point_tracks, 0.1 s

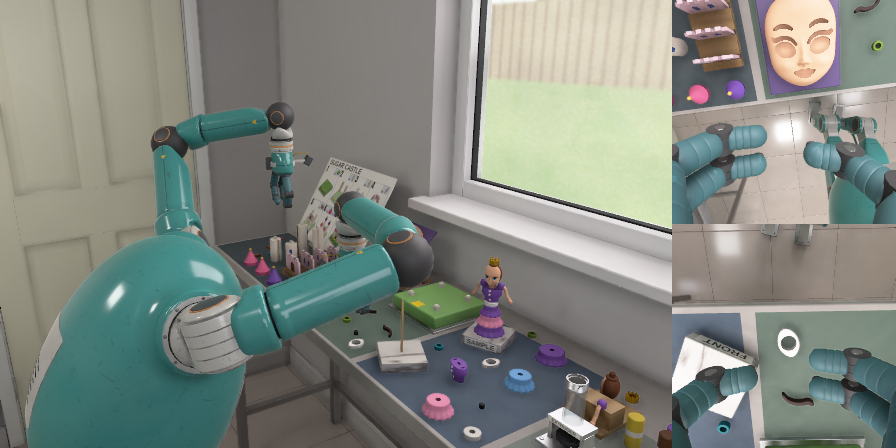R 36 189 1322, 1 95 30, -53 -25 81, 36, tips 0 -28 129, 12 26 131, -12 26 131. L -137 -47 1549, 1 95 30, 33 28 -90, 26, tips 0 23 129, 12 -20 130, -12 -20 130. Base. Camera 675, -1 -95 -30
0: (350.8, 257.3, 1.286)
1: (357.9, 312.0, 1.299)
2: (344.1, 303.0, 1.345)
3: (0.000, -0.028, 0.129)
4: (0.012, 0.026, 0.131)
5: (-0.012, 0.026, 0.131)
10: (281.0, 160.2, 1.513)
11: (285.0, 207.4, 1.528)
12: (280.7, 203.1, 1.569)
13: (0.000, 0.023, 0.129)
14: (0.012, -0.020, 0.130)
15: (-0.012, -0.020, 0.130)
base: (0.000, 0.000, 0.000)

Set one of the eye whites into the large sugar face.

0: (352.3, 262.0, 1.295)
1: (359.5, 316.1, 1.309)
2: (345.4, 307.3, 1.353)
3: (0.000, -0.027, 0.129)
10: (281.0, 160.2, 1.513)
11: (285.0, 207.3, 1.529)
12: (280.7, 203.1, 1.569)
13: (0.000, 0.022, 0.128)
14: (0.012, -0.021, 0.130)
15: (-0.012, -0.021, 0.130)
